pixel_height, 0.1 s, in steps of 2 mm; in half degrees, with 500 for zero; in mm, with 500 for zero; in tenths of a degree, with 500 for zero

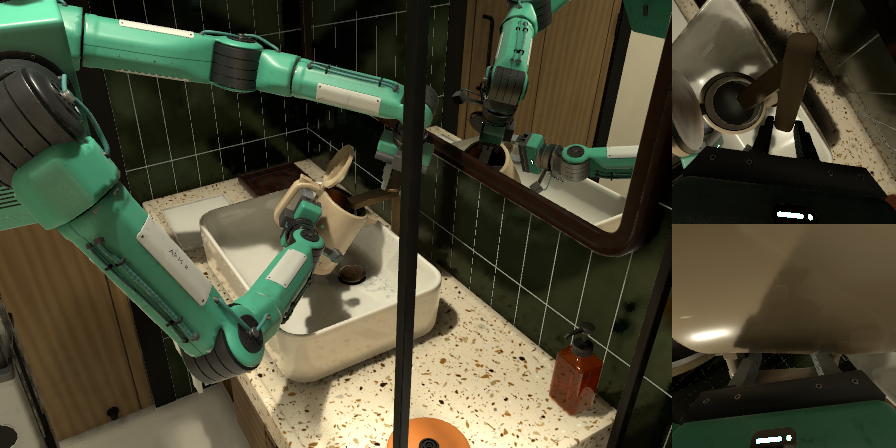R -103 722 1264, -10 3 99, -48 87 -7, 69. L 110 664 1229, -19 96 22, 94 24 -24, 30. Base. Camera 1746, -1 52 85, 100 3 0

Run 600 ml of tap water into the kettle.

R297202513501500498509 L393178549494500502491 B500500500
